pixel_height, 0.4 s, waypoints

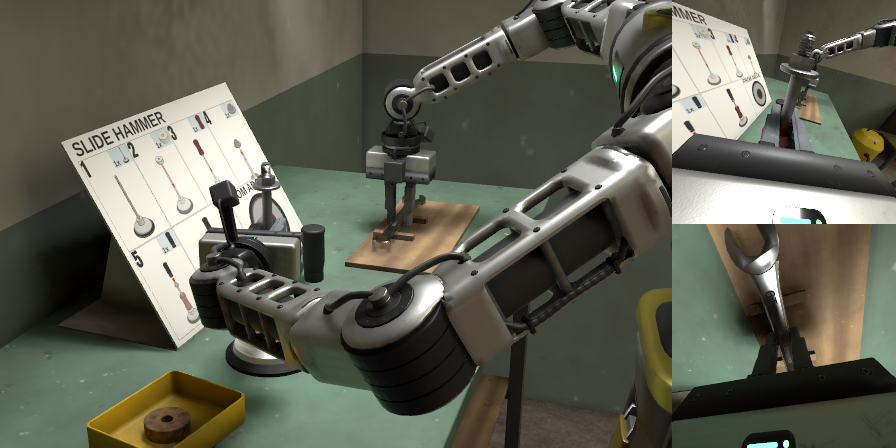R 107 517 1452, 0 100 0, 93 0 -36, 19. L -83 379 1034, 16 2 99, 99 0 -16, 12. Base. Camera 546, 0 34 94, 100 1 0

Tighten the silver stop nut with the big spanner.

R398221023500500500490 L271235155498500500489 B500500500
